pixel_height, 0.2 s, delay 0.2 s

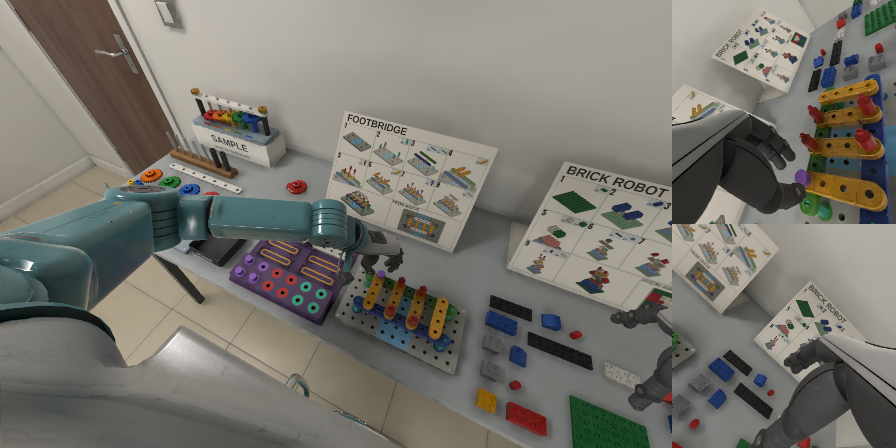R 413 416 104, 0 100 0, 43 0 90, 96, tips 15 -12 123, 21 106 124, 4 106 125. L 103 551 327, 7 100 2, -94 7 -32, 28, tips 15 -26 124, 23 -68 126, 6 -68 125. Base. Camera 669, 0 77 64, 100 0 0

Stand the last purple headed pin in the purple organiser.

R630356253 L380272094500500500500t501501500i500500500m500500500
